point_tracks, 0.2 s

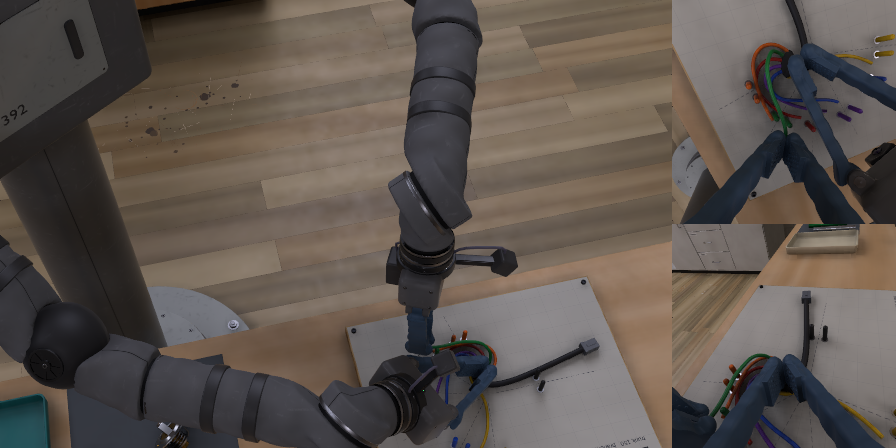R 188 191 1232, 71 -13 69, 57 68 -46, 0. L 109 151 1233, 2 71 70, -25 68 -69, 0. Camera 1160, -1 -55 -83
0: (420.0, 394.2, 1.149)
1: (475.4, 365.1, 1.237)
2: (485.3, 376.7, 1.228)
10: (423.6, 277.3, 1.149)
11: (417.6, 345.9, 1.226)
12: (420.5, 334.1, 1.240)

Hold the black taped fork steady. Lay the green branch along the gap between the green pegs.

0: (419.6, 395.1, 1.152)
1: (474.7, 366.1, 1.240)
2: (484.7, 377.9, 1.230)
10: (420.2, 280.1, 1.151)
11: (415.6, 349.2, 1.227)
12: (418.4, 337.4, 1.241)
